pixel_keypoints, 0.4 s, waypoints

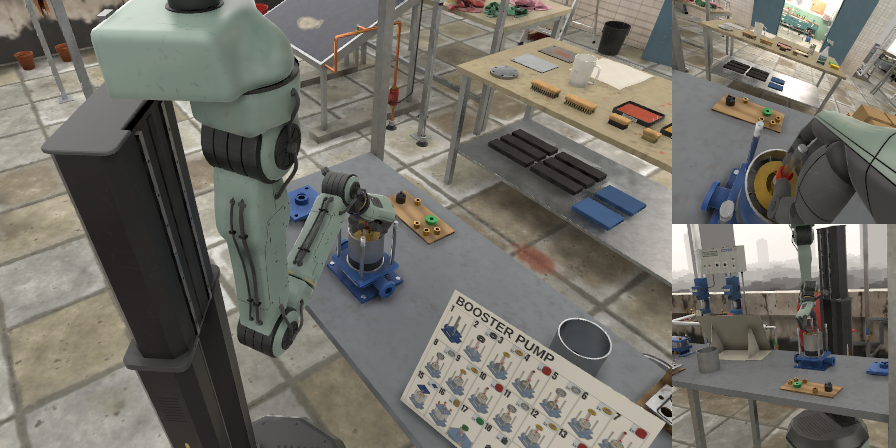R 85 11 1318, -14 58 80, 92 -22 32, 6, tips 22 38 129, 24 72 131, 8 53 77, -13 51 69. Base. Camera 1049, 0 -76 -65

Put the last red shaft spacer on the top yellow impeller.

R539468505524510504535506506t500499500i500501500m500500501r500500501 B500500500
